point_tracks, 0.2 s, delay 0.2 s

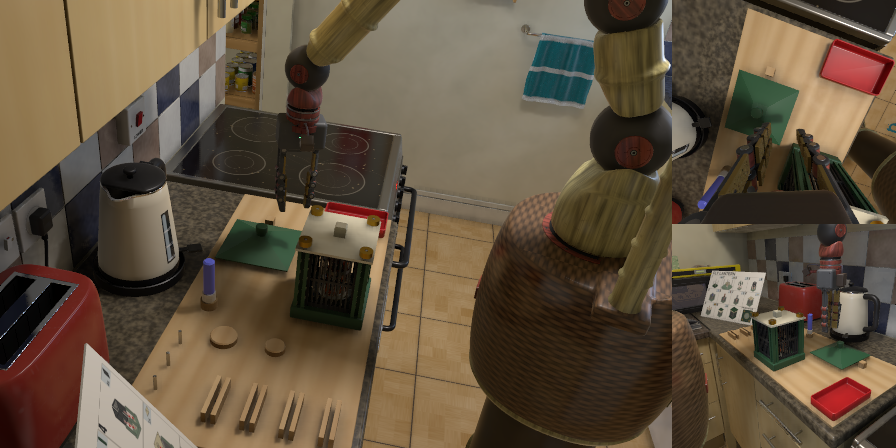R -85 -54 1314, -12 83 54, 97 -1 23, 40. Camera 1738, 11 -84 -54
0: (298.7, 144.4, 1.249)
1: (279.0, 196.8, 1.307)
2: (307.8, 196.8, 1.321)

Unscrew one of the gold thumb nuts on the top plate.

0: (322.0, 119.6, 1.207)
1: (304.5, 169.7, 1.286)
2: (327.7, 180.9, 1.258)
